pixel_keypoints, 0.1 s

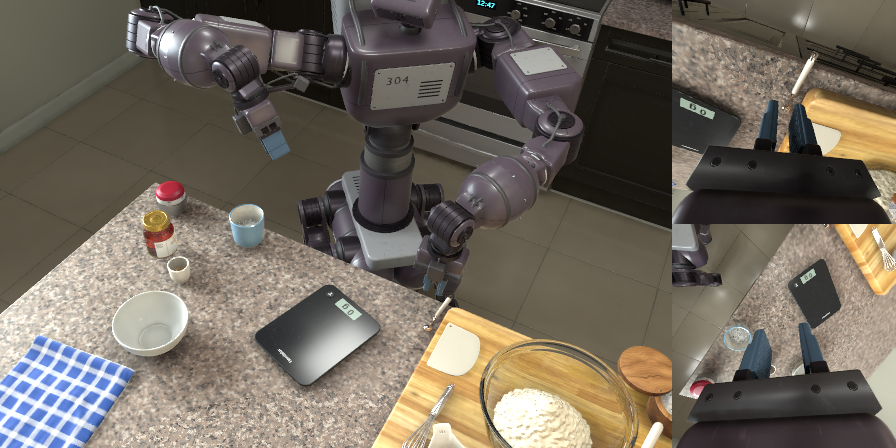R -119 -152 1319, 39 79 47, 32 36 -87, 36. L 205 123 1372, -6 71 70, 91 32 -24, 17. Camera 2044, 1 -72 -70

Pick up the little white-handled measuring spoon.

R412305500 L608543514608606511592596514
